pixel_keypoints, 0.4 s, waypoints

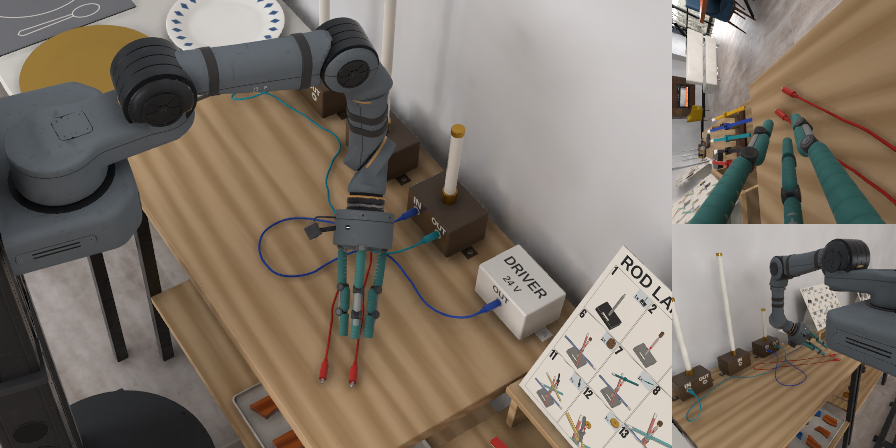R 34 176 1781, -8 100 -2, -83 -5 55, 33. Base. Camera 1523, 1 -65 -76

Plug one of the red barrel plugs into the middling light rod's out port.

R525555500531664500506658500 B500500500
